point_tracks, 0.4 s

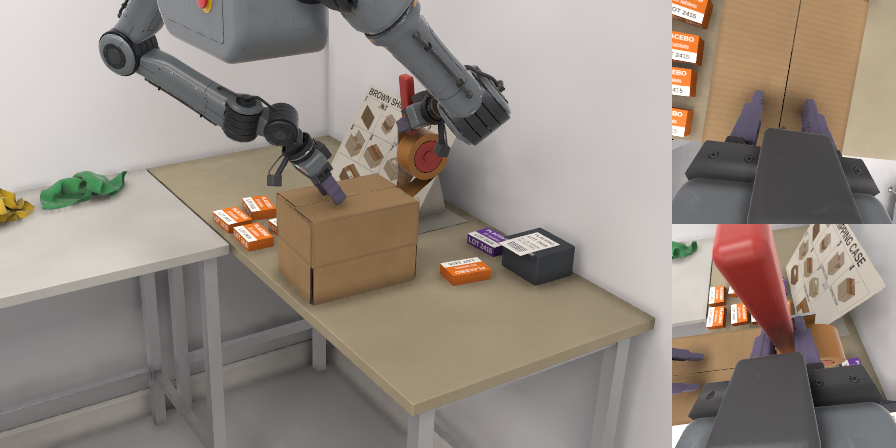R 160 -221 2043, -34 13 93, 88 -29 37, 26. L -9 -69 2009, 49 64 59, 49 36 -80, 50. Base. Camera 972, 1 -91 -41
0: (432.0, 109.4, 1.932)
1: (398.9, 125.3, 2.035)
2: (416.9, 120.0, 2.052)
10: (302.4, 153.3, 1.938)
11: (338.8, 196.7, 1.981)
12: (323.2, 186.0, 2.037)
base: (0.000, 0.000, 0.000)

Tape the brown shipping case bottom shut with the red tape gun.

0: (431.9, 91.6, 1.914)
1: (402.5, 107.0, 2.021)
2: (410.5, 105.0, 2.029)
10: (302.6, 158.2, 1.943)
11: (338.5, 201.9, 1.986)
12: (322.8, 190.8, 2.042)
